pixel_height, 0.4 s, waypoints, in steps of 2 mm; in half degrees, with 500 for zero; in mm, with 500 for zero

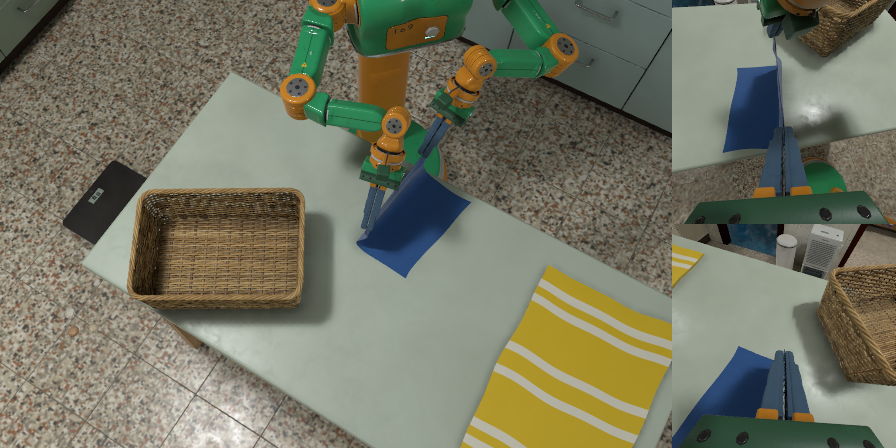R 25 1356 575, -24 75 -61, -95 -4 32, 2. L 153 1359 747, -43 80 -43, -79 -10 61, 2. Camera 2274, -3 92 39, 100 3 0

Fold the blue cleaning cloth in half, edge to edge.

R386239442495496505498 L444170440508502508503
